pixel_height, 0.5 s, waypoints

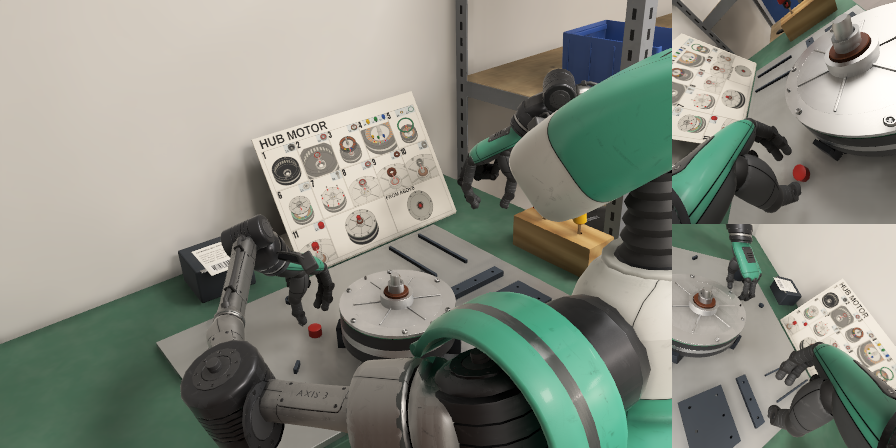R 220 539 1069, 0 100 0, -93 0 36, 34, tips 15 22 124, 24 71 126, 6 71 125, -10 40 66, -21 39 59. L -106 678 977, 0 100 0, -60 0 -80, 37, tips 15 -21 125, 23 -73 125, 6 -73 125, -10 -40 66, -21 -39 60. Base. Camera 742, -4 46 88, 100 9 0

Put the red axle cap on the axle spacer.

R493197203500500500501t500499500i500500500m500500500r500500499l500500500 L311311061500500500501t500500500i500500500m500500500r499500500l500500500 B500500500
